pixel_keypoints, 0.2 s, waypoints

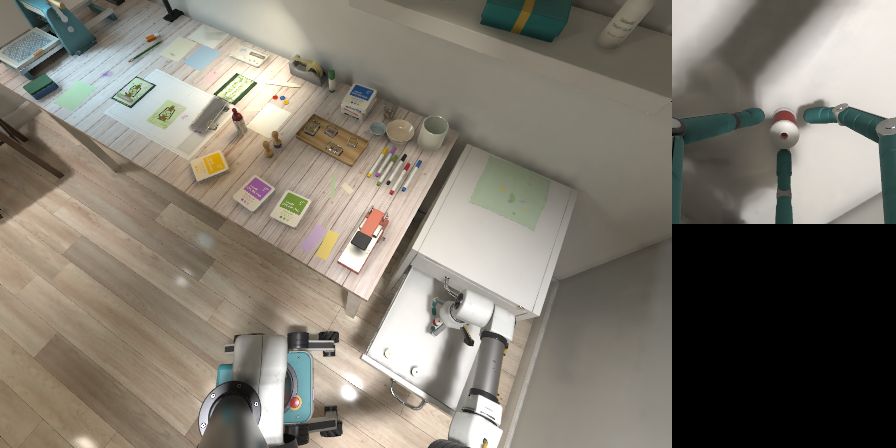R 354 338 1063, 0 42 91, -98 -17 8, 43, tips 0 -28 199, 25 14 199, -24 14 199. Base. Camera 1139, -1 -42 -91

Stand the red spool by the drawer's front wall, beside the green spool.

R612637500609647500593641500t500505500i496498500m504498500 B500500500
